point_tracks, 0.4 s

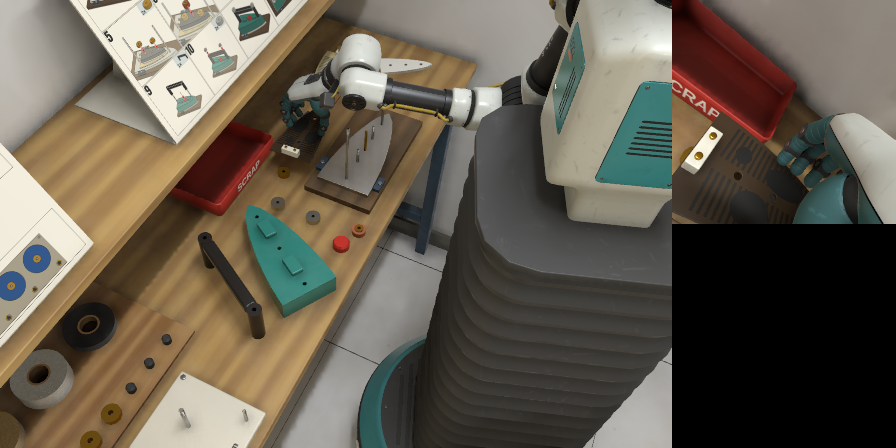R -61 -205 1352, -1 61 79, -91 -34 24, 55, tips 15 14 124, 21 84 126, 4 83 125, -13 77 121, -28 79 109. Base. Camera 1035, 1 -61 -79
0: (304.5, 79.1, 1.257)
1: (322.0, 129.8, 1.343)
2: (289.7, 119.1, 1.361)
3: (0.015, 0.014, 0.124)
4: (0.021, 0.084, 0.126)
5: (0.004, 0.083, 0.125)
6: (-0.013, 0.077, 0.121)
7: (-0.028, 0.079, 0.109)
base: (0.000, 0.000, 0.000)

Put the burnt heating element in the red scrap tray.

0: (260.2, 94.2, 1.256)
1: (276.8, 143.0, 1.344)
2: (251.3, 134.0, 1.358)
3: (0.017, 0.037, 0.120)
4: (0.021, 0.070, 0.124)
5: (0.004, 0.074, 0.124)
